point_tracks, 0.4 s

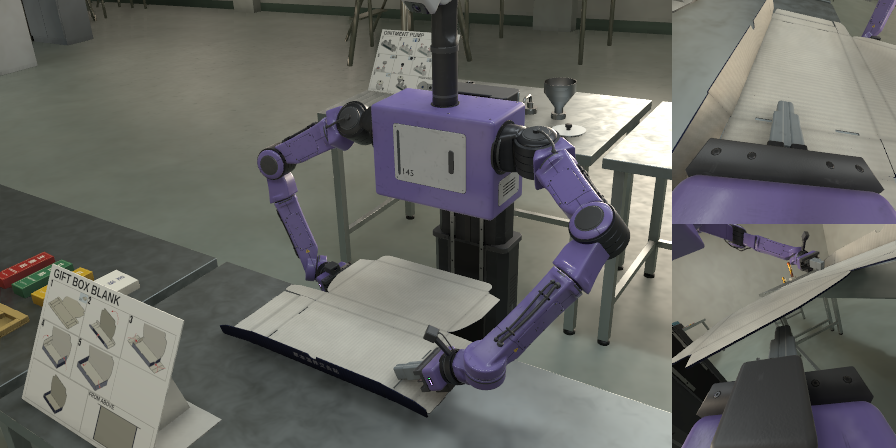R 52 173 1954, 53 20 -82, -78 48 -39, 0. L 139 310 1518, -69 20 69, 59 -38 71, 0. Base. Camera 1776, -8 -89 -44
0: (330.9, 275.1, 2.053)
1: (357.1, 284.9, 1.958)
2: (351.4, 288.7, 1.950)
10: (446.7, 366.9, 1.435)
11: (403.4, 368.1, 1.525)
12: (398.4, 373.2, 1.511)
base: (0.000, 0.000, 0.000)

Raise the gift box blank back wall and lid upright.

0: (330.2, 275.6, 2.050)
1: (356.5, 285.5, 1.955)
2: (350.7, 289.4, 1.947)
10: (446.7, 370.6, 1.440)
11: (404.5, 372.8, 1.531)
12: (399.5, 377.9, 1.517)
